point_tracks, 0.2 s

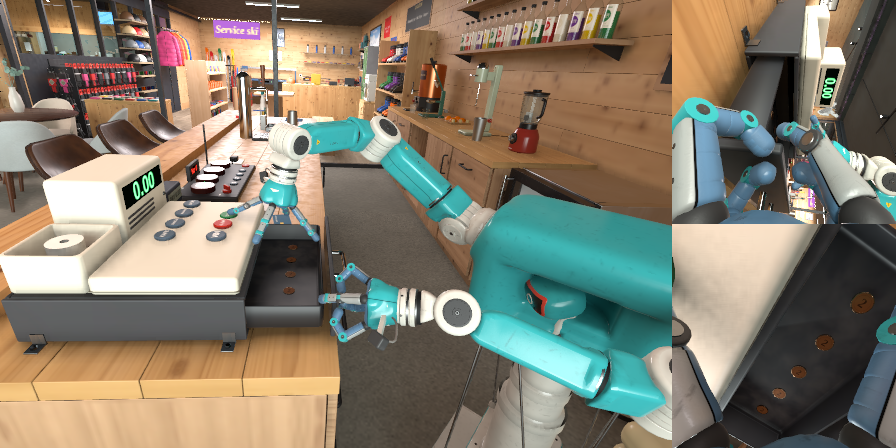R -148 20 808, -24 91 33, 96 28 -8, 126, tips 0 -105 100, 104 0 100, 0 104 101, -104 0 100. L -18 130 606, -96 -3 28, -25 -38 -89, 6, tips 0 0 123, 19 0 91, 0 -19 91, -19 0 91. Camera 432, 5 -91 -41
0: (280.7, 182.2, 0.769)
1: (241.1, 222.8, 0.814)
2: (300.8, 240.8, 0.803)
3: (0.000, -0.105, 0.100)
4: (0.104, 0.000, 0.100)
5: (0.000, 0.104, 0.101)
6: (-0.104, 0.000, 0.100)
10: (394.5, 304.8, 0.572)
11: (322.5, 296.9, 0.595)
12: (326.6, 299.8, 0.617)
13: (0.000, 0.000, 0.123)
14: (0.019, 0.000, 0.091)
15: (0.000, -0.019, 0.091)
16: (-0.019, 0.000, 0.091)

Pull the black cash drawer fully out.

0: (279.8, 184.4, 0.774)
1: (242.4, 225.9, 0.821)
2: (301.8, 242.0, 0.806)
3: (0.000, -0.104, 0.100)
4: (0.106, 0.000, 0.098)
5: (0.000, 0.106, 0.099)
6: (-0.105, 0.000, 0.099)
10: (397.3, 304.9, 0.576)
11: (325.6, 297.1, 0.599)
12: (329.6, 300.0, 0.622)
13: (0.000, 0.000, 0.124)
